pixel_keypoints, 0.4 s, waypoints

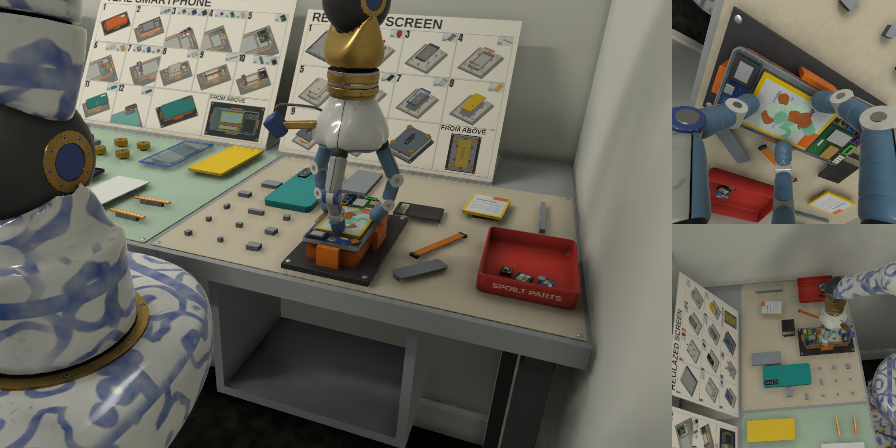R 15 -15 675, -3 90 43, 35 -39 85, 55, tips 0 -33 146, 32 18 146, -32 18 146. Base. Camera 324, 3 -91 -42

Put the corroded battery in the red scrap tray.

R514339497502491508518465488t500506498i488494497m512494497 B500500500
